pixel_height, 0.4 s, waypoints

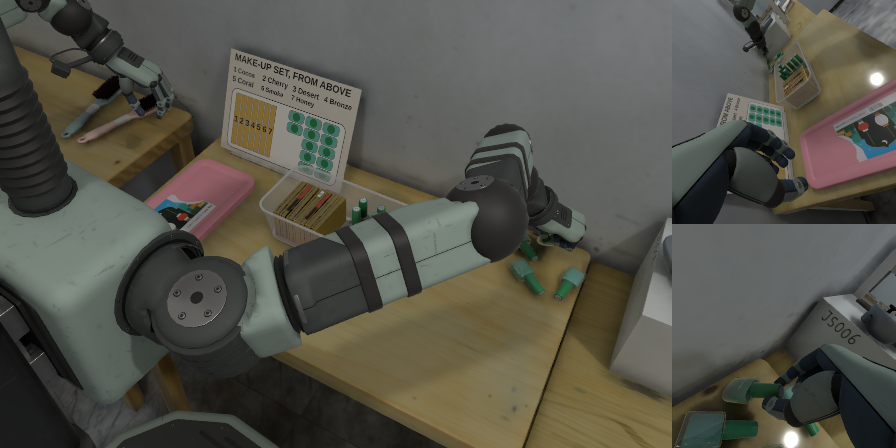R 366 736 691, 8 95 29, 97 -1 -24, 5, tips 13 27 104, 13 52 105, 6 36 61, -8 34 54. L -343 621 906, 1 100 0, -99 1 12, 23, tips 12 -22 104, 18 -57 105, 4 -57 106, -11 -57 102. Base. Camera 795, -1 71 70, 100 1 0

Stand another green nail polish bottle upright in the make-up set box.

R554234062501500500498t500501500i500498500m500500500r499500500 L149110175500500500501t500501500i500500500r500501500 B500500500
